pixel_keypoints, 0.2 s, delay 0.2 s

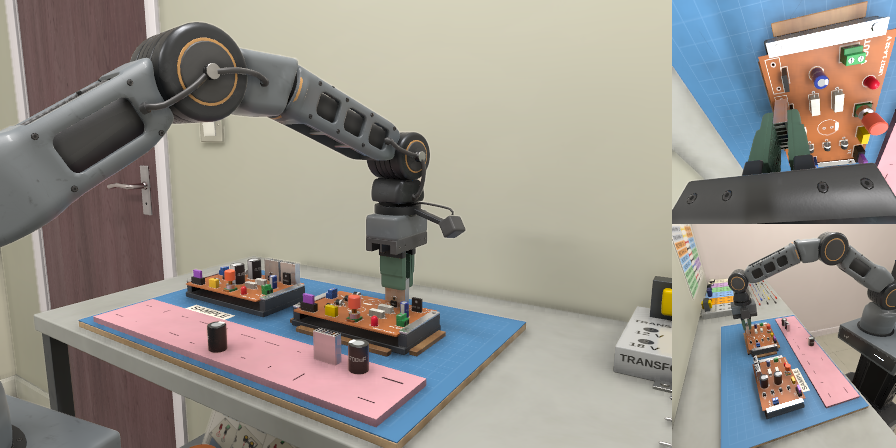R 94 85 811, 1 99 17, -60 14 -79, 11. Base. Camera 306, -1 -99 -17

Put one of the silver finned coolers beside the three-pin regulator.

R559479502563592497556596507 B500500500
